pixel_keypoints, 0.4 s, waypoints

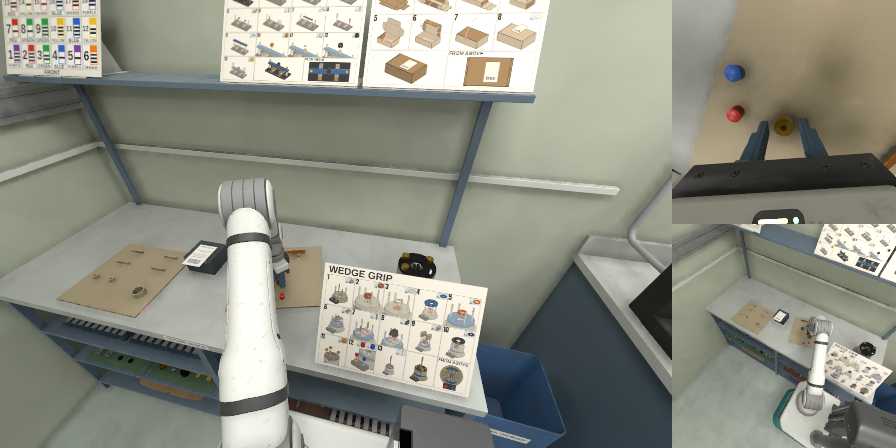R -212 213 986, 1 81 58, -59 -46 66, 40. Base. Head -77 36. Camera 780, 0 -81 -59

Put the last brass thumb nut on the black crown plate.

R439550502446588511442580494 B500500500
